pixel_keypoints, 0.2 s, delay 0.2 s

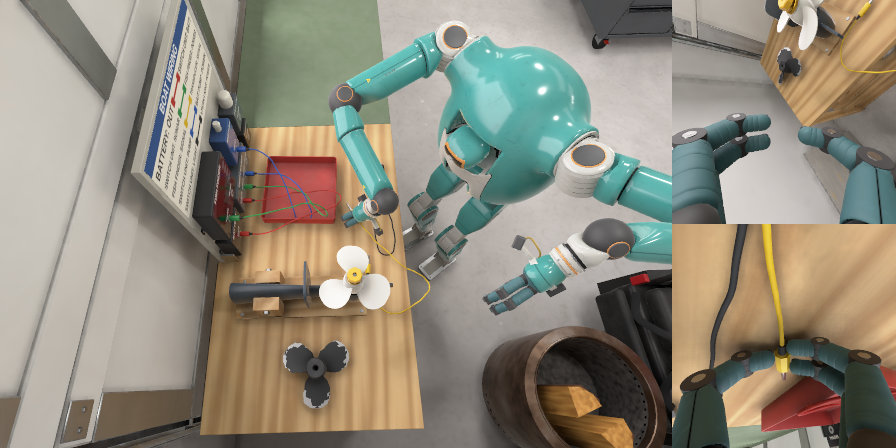R 60 -25 1169, -29 15 94, -83 45 -33, 12, tips 0 -18 129, 12 11 129, -12 13 130. L 308 159 725, -70 57 44, 50 -6 86, 26, tips 0 23 129, 12 -21 130, -12 -21 131. Base. Camera 1063, -1 -40 -92

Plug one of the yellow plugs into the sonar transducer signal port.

R531477503520485502515489505t500521486i500486491m500483489 L706571500t500500500i500500500m500500500
